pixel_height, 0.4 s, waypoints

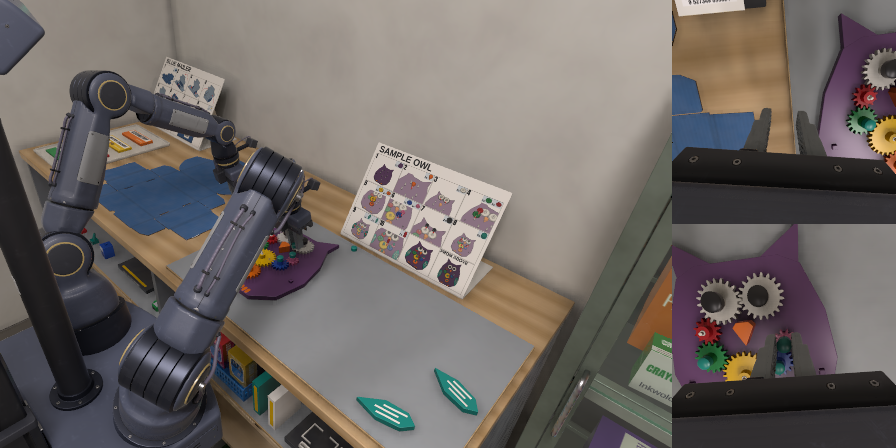R -60 711 989, 15 98 16, 74 -1 -67, 17. L -241 687 1165, 17 98 13, 62 0 -79, 29. Base. Camera 799, 4 55 84, 100 -7 0

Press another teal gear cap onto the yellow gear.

R263242078500500500483 L238196112 B500500500
